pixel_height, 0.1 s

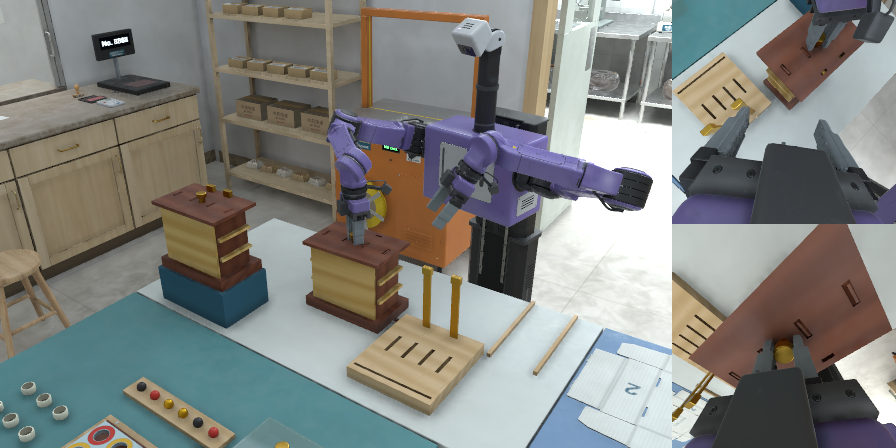R 28 787 1510, 1 100 -1, -37 1 93, 27. L 234 697 1450, -55 83 1, 1 0 100, 94. Base. Camera 1009, -1 44 90, 100 3 0

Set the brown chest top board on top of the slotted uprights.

R355242204501499499473 L435214312500500500501 B500500500
